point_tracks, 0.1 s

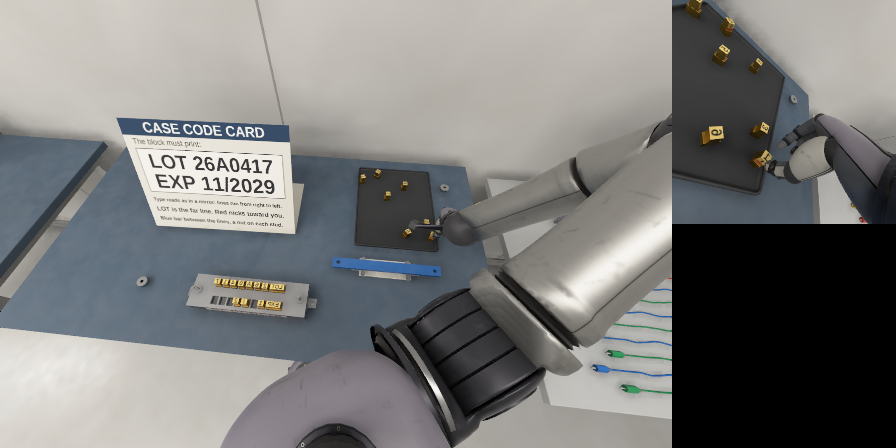R 277 17 671, 0 50 86, 45 -77 45, 10, tips 12 23 105, 12 56 105, 5 36 62, -9 34 56. Base. Head -25 59. Camera 641, 0 -51 -86
0: (454.0, 204.2, 0.567)
1: (434.4, 233.5, 0.664)
2: (437.2, 224.9, 0.678)
3: (0.012, 0.023, 0.105)
4: (0.012, 0.056, 0.105)
5: (0.005, 0.036, 0.062)
6: (-0.009, 0.034, 0.056)
base: (0.000, 0.000, 0.000)
head: (-0.429, 1.037)

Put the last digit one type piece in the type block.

0: (453.3, 204.9, 0.569)
1: (433.8, 234.1, 0.666)
2: (436.7, 225.3, 0.680)
3: (0.012, 0.024, 0.105)
5: (0.005, 0.037, 0.062)
6: (-0.008, 0.034, 0.055)
